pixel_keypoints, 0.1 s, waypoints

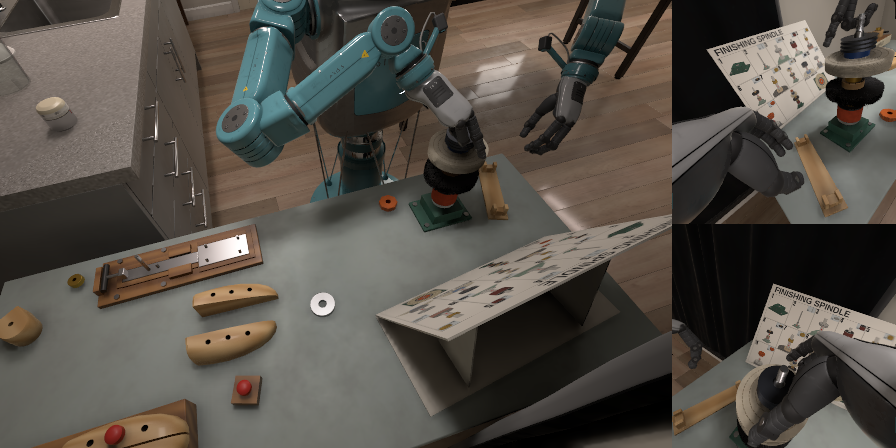R 231 -165 652, 46 36 81, 43 71 -56, 71, tips 15 -12 123, 15 105 124, 6 44 74. L 428 -187 778, -41 55 73, 0 -80 60, 33, tips 15 -23 124, 23 -71 125, 7 -71 125. Base. Camera 661, -5 -60 -80

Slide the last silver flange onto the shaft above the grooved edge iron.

R604299485605348481631383493t500513502i500487502m500500500 L740307499687361502696387496t501499500i501500500m500499500 B500500500
